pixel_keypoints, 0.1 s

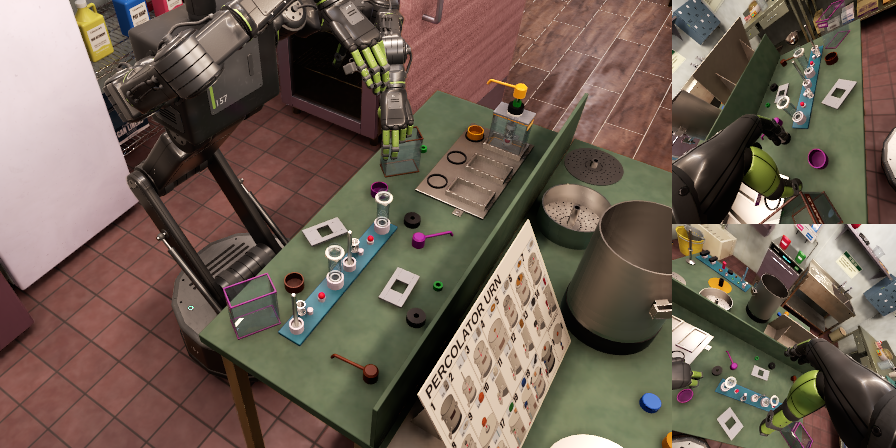R 47 -292 1125, 0 69 73, 76 47 -45, 96, tips 15 -12 123, 21 106 124, 4 106 125, -13 107 122, -28 104 102. L 127 -195 1448, 1 69 72, -8 -72 69, 62, tips 15 -9 124, 24 -85 126, 6 -85 125, -10 -40 66, -22 -39 60. Base. Camera 1066, -1 -69 -73

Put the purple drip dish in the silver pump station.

R525185500501257500547289500 L548353516543394515546426515t500500500i500500500m500500500r500500501l500500499 B500500500
